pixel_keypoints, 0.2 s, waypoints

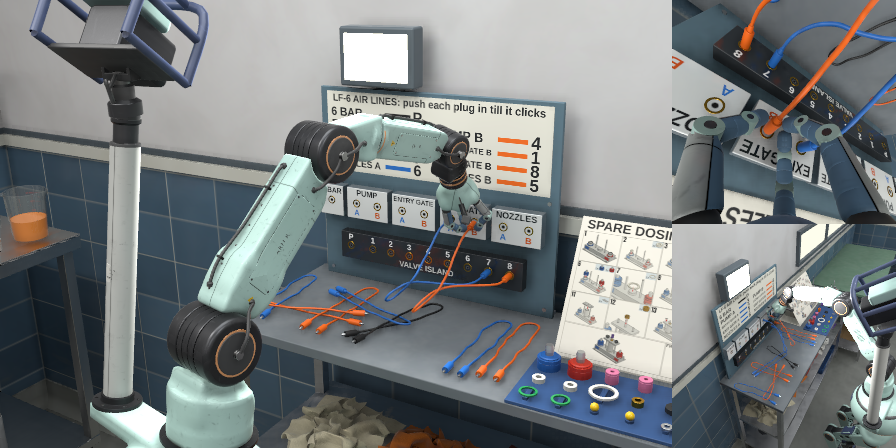R 294 2 1825, 28 64 71, -89 -12 45, 16, tips 0 -28 144, 5 3 145, -12 7 145. Base. Camera 1677, -3 -95 -32

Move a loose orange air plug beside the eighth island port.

R616450495632503497620502495t500500500i500500500m504498501 B499500500
